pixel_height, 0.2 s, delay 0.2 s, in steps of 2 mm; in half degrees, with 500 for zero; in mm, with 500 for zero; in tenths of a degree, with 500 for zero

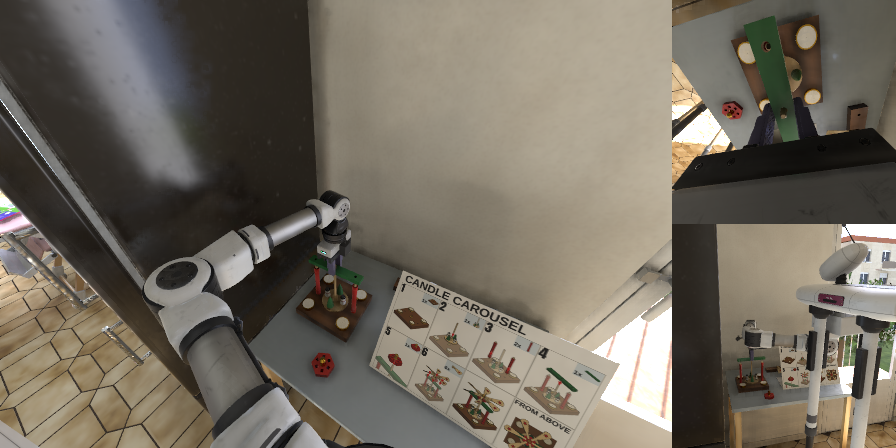R -3 535 513, 1 100 -1, 53 0 85, 27. Base. Camera 1491, 0 58 81, 100 0 0

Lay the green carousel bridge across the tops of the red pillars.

R334269473500500500473 B500500500
